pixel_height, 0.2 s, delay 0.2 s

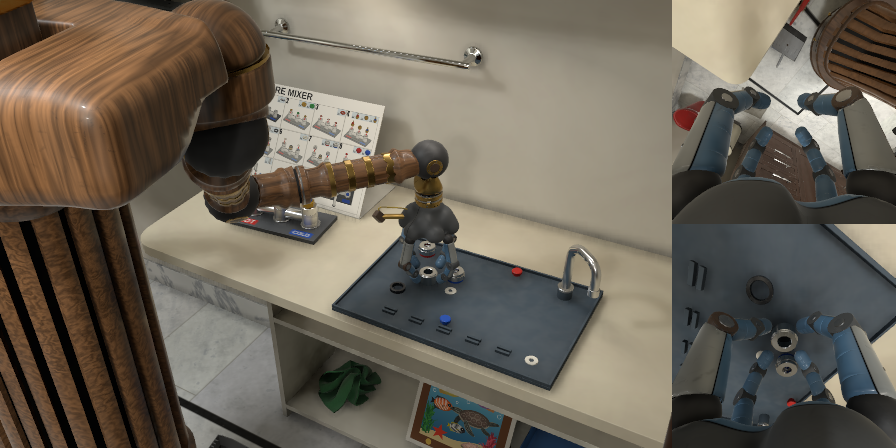R 145 1025 1380, 0 100 0, 76 0 65, 56, tips 0 -37 179, 38 0 179, 0 38 179, -38 0 179. L -534 791 1472, 0 100 0, 77 0 -63, 60, tips 0 40 179, 39 0 179, 0 -40 179, -40 0 179. Base. Camera 1067, -3 54 84, 100 6 0

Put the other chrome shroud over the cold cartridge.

R427271032500500500501t500500500i500500500m500500500r500500500 L121176276500500500499i500500500m500500500r500500500 B500500500
